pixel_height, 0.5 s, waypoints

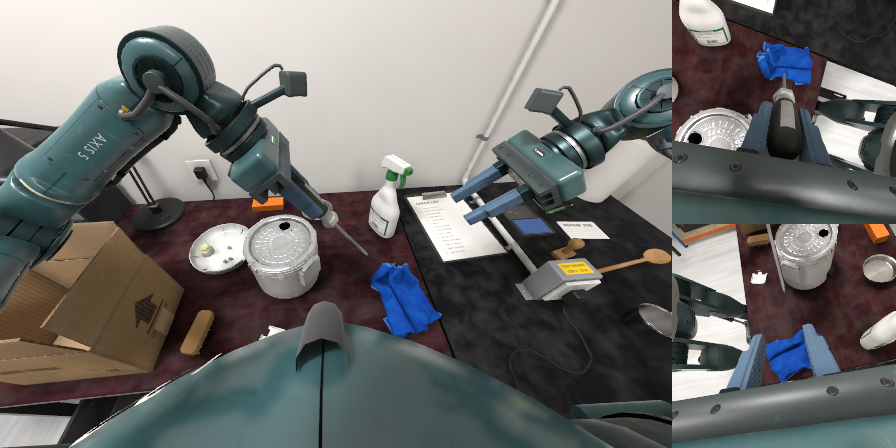R 213 248 269, -71 71 -4, -6 0 100, 42. L -37 231 256, 55 83 5, 17 -6 -98, 28. Base. Head -2 47. Camera 577, 0 74 68, 100 0 0

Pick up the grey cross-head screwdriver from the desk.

R466204329 L297188370487477532473 B500500500
